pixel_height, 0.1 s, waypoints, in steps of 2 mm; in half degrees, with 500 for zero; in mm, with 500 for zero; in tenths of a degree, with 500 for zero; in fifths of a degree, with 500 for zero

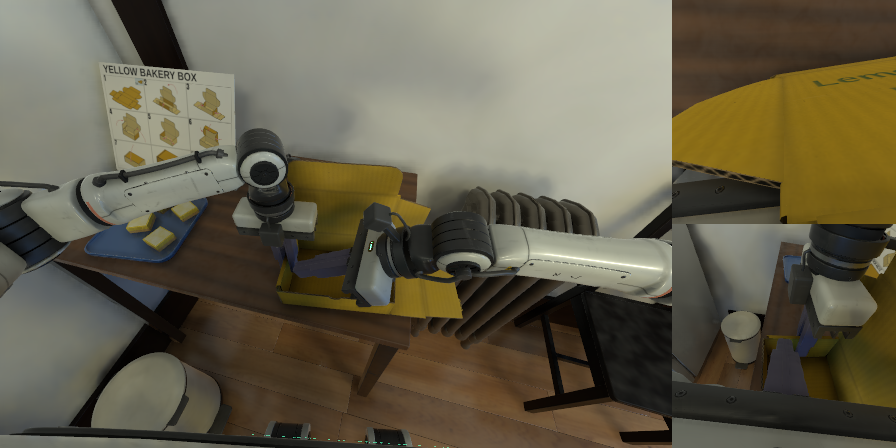R -58 383 231, -79 57 21, 26 0 97, 0. L -99 448 282, 0 100 0, 99 0 -10, 9. Base. Head 3 49. Camera 1268, 0 75 66, 100 0 0

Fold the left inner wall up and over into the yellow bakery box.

R282268440502503508501 L288264410500500499499 B500500500 E501500
